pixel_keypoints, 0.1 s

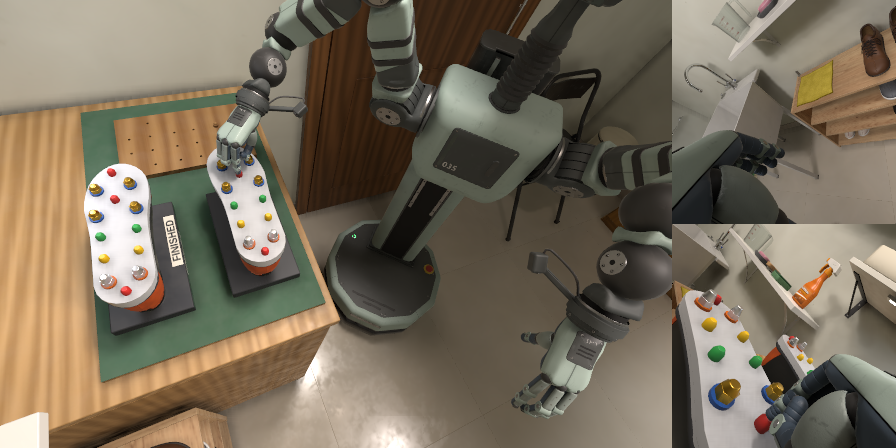R -196 -111 678, -21 76 61, -41 50 -76, 0, tips 18 37 68, 14 42 105, 5 37 63, -9 34 56. L 277 213 497, -15 52 84, 38 -76 53, 81, tips 13 10 103, 18 -89 104, 3 -89 105, -11 -90 102. Base. Camera 737, 15 -52 -84

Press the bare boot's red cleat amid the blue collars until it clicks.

R403344522406422524400429525t501500500i501497499m501500500r500500500 L747692499687668499682769499 B500500500
